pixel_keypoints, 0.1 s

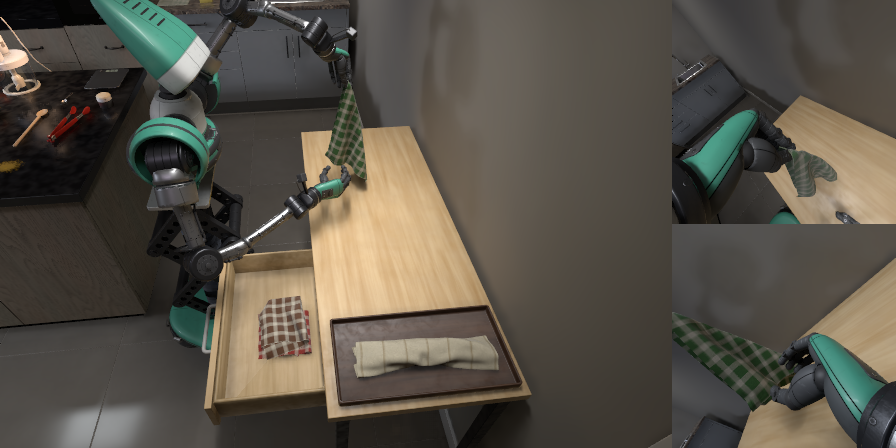R -2 -191 1399, 11 -70 71, 99 8 -7, 35, tips 15 22 124, 21 72 125, 4 72 125, -13 72 122, -28 74 109. L 36 -456 1309, 24 76 60, -33 65 -69, 0, tips 16 -41 125, 25 -50 126, 4 -47 126, -12 -46 122, -28 -49 109. Base. Camera 1863, 0 -71 -70

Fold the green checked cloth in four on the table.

R495450500490416500507418500t500499500i500499499m500500500r499499500l500500500 L501233500t502473488i495514494m501507496r500500500l500500500 B500500500
